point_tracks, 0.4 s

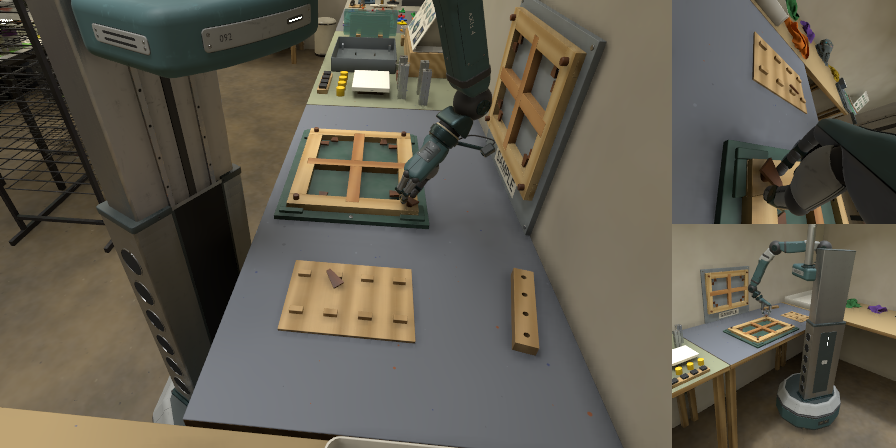R 164 -63 918, -19 63 76, -74 42 -53, 8, tips 15 30 125, 15 62 126, 6 43 74. Base. Camera 1366, 1 -79 -62
0: (427.0, 155.0, 0.828)
1: (411.8, 192.8, 0.926)
2: (403.9, 197.4, 0.911)
3: (0.015, 0.030, 0.125)
4: (0.015, 0.062, 0.126)
5: (0.006, 0.043, 0.074)
base: (0.000, 0.000, 0.000)

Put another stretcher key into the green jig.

0: (427.0, 155.0, 0.828)
1: (410.9, 193.3, 0.924)
2: (404.8, 196.9, 0.913)
3: (0.015, 0.033, 0.124)
4: (0.016, 0.056, 0.126)
